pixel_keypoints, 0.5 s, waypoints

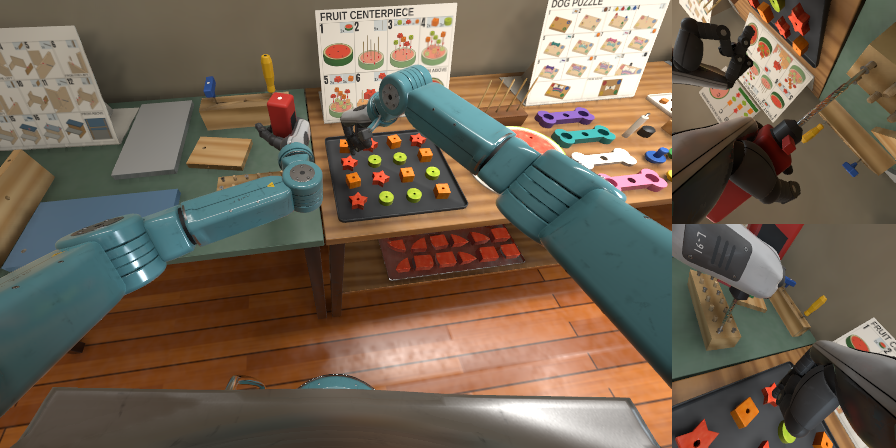R 43 -180 666, 0 56 83, -60 -67 45, 0, tips 21 44 80, 18 46 124, 6 44 75. L -146 -220 596, -79 -48 37, -61 68 -41, 0, tips 10 -24 125, 20 -39 107, 6 -32 88. Base. Camera 1366, 0 -56 -83

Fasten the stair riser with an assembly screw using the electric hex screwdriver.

R520322501519392501514386501t500500500i500502501m500500500 L474383506429357502437347507t501478497i499506495m501507484 B500500500
